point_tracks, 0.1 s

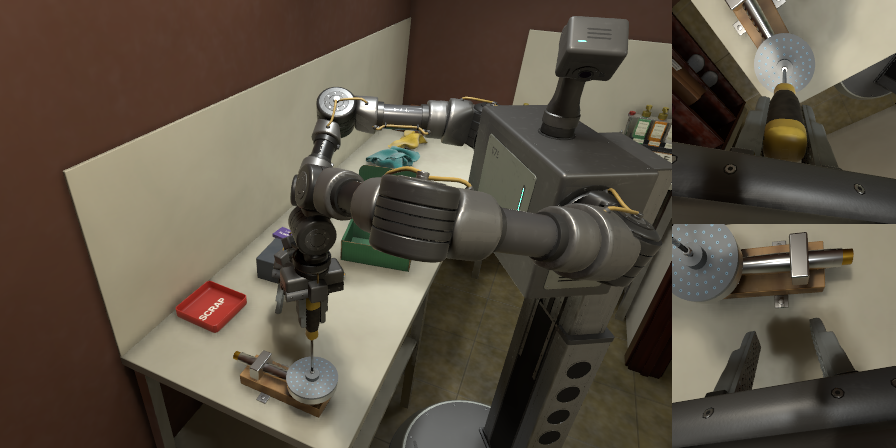R -106 206 1128, -18 98 5, -96 -18 22, 50. L -47 185 938, -3 85 53, 94 -16 30, 29. Base. Camera 908, 3 -85 -53
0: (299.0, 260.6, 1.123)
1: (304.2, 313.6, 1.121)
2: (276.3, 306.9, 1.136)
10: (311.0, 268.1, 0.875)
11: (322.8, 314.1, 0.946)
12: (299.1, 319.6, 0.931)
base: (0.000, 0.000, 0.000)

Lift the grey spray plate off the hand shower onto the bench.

0: (298.8, 260.6, 1.123)
1: (304.0, 313.6, 1.120)
2: (276.2, 307.0, 1.136)
10: (311.1, 269.3, 0.876)
11: (314.8, 315.2, 0.946)
12: (307.9, 320.6, 0.932)
